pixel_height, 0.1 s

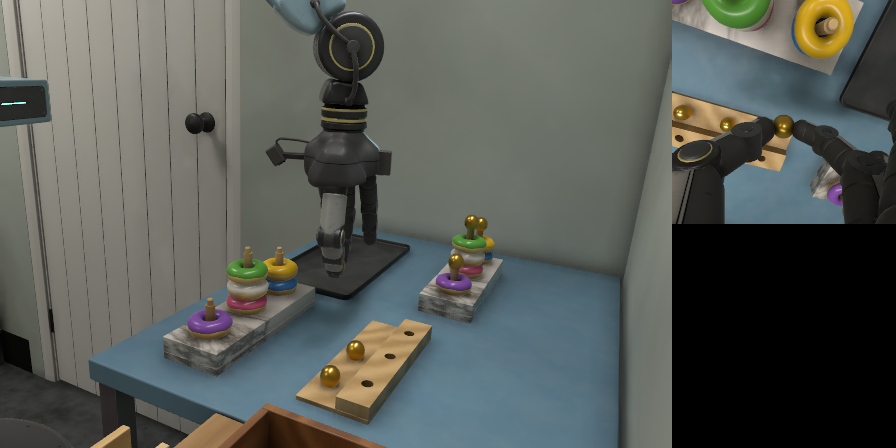R 16 258 717, 1 100 1, 20 -1 98, 16, tips 0 -21 175, 30 105 171, 0 18 177, -30 104 172. Camera 367, 1 28 96, 100 -5 0

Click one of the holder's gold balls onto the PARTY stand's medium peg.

R312231134500500501485t500517493i500495503m500474488r500495503
